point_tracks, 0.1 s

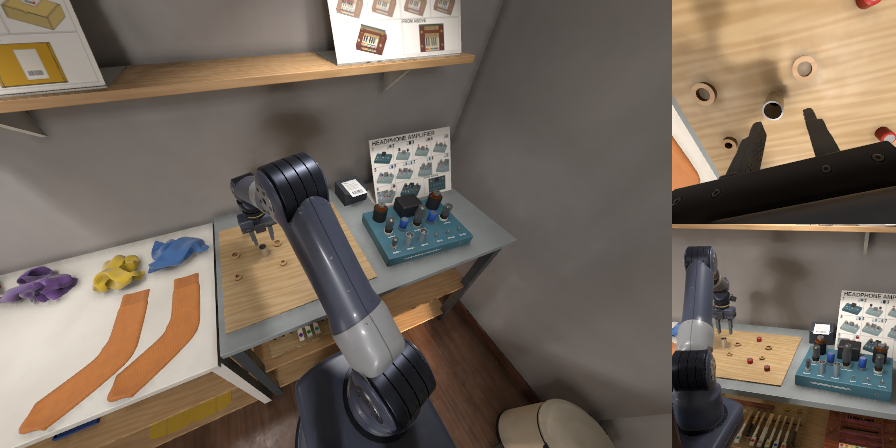R -254 53 808, 0 70 71, 90 -30 30, 46. Base. Camera 1567, 0 -70 -72
0: (254.5, 213.1, 0.723)
1: (253.5, 241.0, 0.798)
2: (272.2, 235.0, 0.818)
base: (0.000, 0.000, 0.000)

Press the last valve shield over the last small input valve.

0: (251.1, 216.2, 0.730)
1: (250.2, 243.5, 0.806)
2: (268.8, 237.5, 0.826)
